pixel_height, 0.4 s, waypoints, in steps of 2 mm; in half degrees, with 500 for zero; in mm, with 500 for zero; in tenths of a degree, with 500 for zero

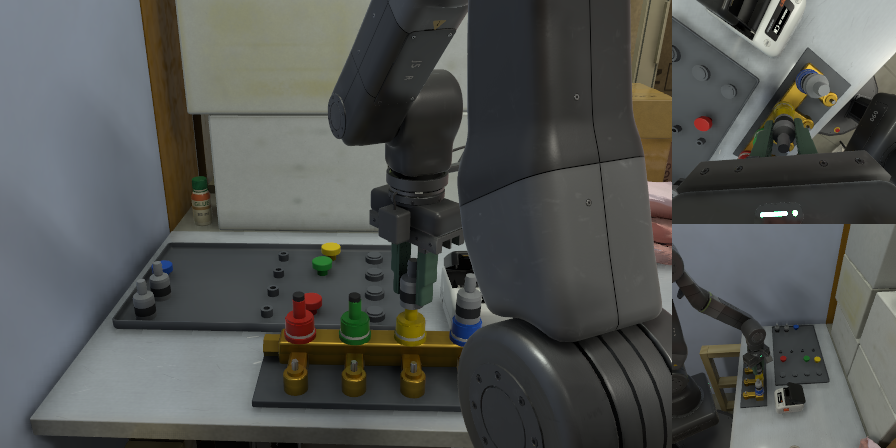R 90 362 647, 0 100 0, 62 0 -78, 28. Base. Camera 1228, 0 39 92, 100 1 0

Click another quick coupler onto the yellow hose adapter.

R412289432500500500490 B500500500
